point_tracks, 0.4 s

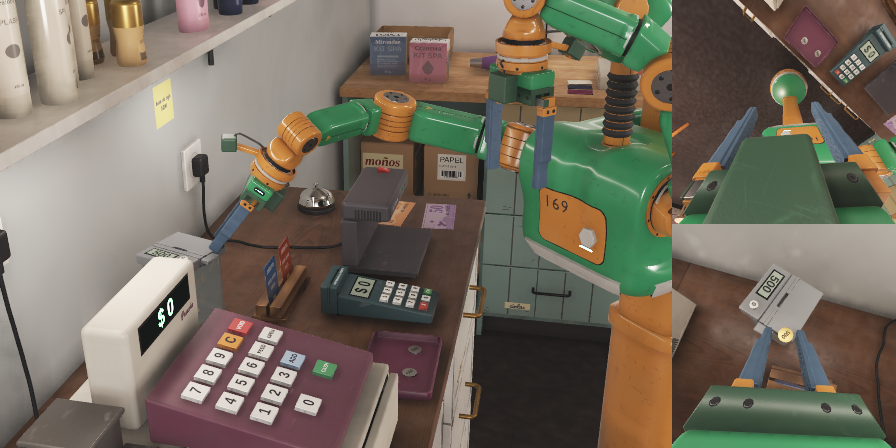R -191 24 1416, -59 71 37, 6 -42 91, 35. L 239 -73 1147, 3 92 40, -52 -33 79, 80. Camera 728, -2 -92 -40
0: (259.5, 184.0, 1.371)
1: (215.6, 244.9, 1.391)
2: (221.8, 230.4, 1.441)
10: (520.0, 79.4, 1.099)
11: (489.8, 157.9, 1.186)
12: (541.1, 179.0, 1.107)

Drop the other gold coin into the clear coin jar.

0: (284.9, 198.2, 1.340)
1: (233.0, 248.9, 1.378)
2: (232.8, 223.1, 1.414)
10: (521.0, 79.5, 1.099)
11: (490.5, 157.9, 1.186)
12: (541.8, 179.1, 1.107)
